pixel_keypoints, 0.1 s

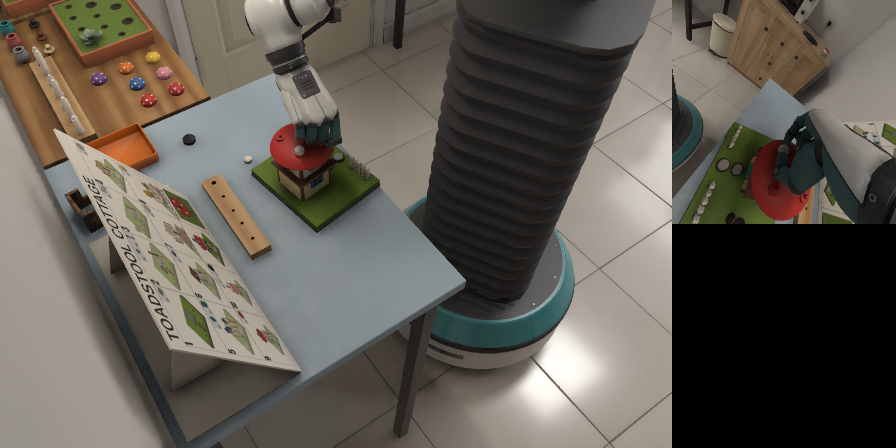R -26 -145 1049, 2 60 80, 55 66 -51, 4, tips 19 33 106, 19 59 107, 7 45 63, -10 43 56, -22 41 51. Base. Camera 1684, -2 -60 -80

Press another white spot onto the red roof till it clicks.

R481301511481375509487384512t503524486i504477483m500500500r500500500l501500500 B500500500
